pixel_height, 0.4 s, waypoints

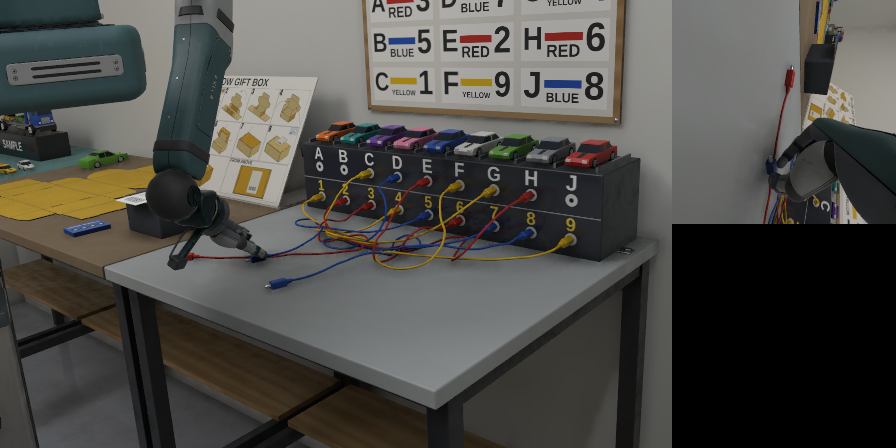R -161 388 1187, 70 64 30, -39 0 92, 2, tips 15 34 123, 16 59 124, 6 43 72. Base. Camera 407, -2 28 96, 100 7 0

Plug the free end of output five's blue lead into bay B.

R257255010500500500509t500494502i499507501m500500502 B500500500
